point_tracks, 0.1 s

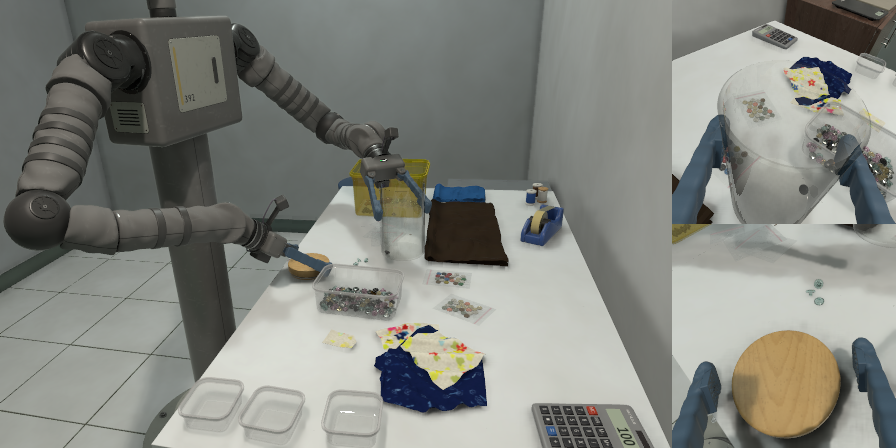R -64 85 1206, 66 35 67, 61 27 -74, 124. L 149 -34 1129, 27 73 -63, -96 15 -23, 101. Camera 558, -5 -93 -37
0: (270.9, 242.1, 1.126)
1: (291.5, 249.2, 1.259)
2: (326.2, 268.4, 1.152)
10: (383.9, 172.4, 1.205)
11: (376.1, 211.8, 1.115)
12: (426.3, 204.1, 1.143)

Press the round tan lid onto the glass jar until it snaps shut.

0: (270.8, 243.0, 1.127)
1: (295.9, 252.6, 1.246)
2: (320.9, 266.4, 1.169)
10: (383.7, 172.2, 1.205)
11: (378.0, 211.2, 1.116)
12: (424.3, 204.0, 1.142)
